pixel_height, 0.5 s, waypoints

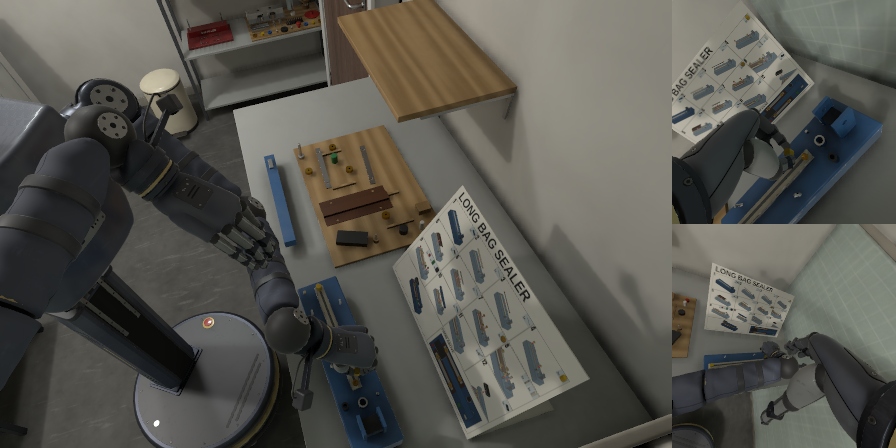R -193 493 346, 0 100 0, 95 0 -30, 96, tips 15 -12 123, 21 106 124, 4 106 125, -13 107 122, -28 104 102. L -21 812 244, 0 100 0, -100 0 -7, 3, tips 15 -32 124, 16 -55 125, 7 -45 63, -10 -42 56, -22 -42 51. Camera 931, -6 80 60, 100 8 0

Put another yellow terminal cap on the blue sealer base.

R234238439500500500500 L356377109500497500497t501489497i502509497m500501500r500500500l501501501
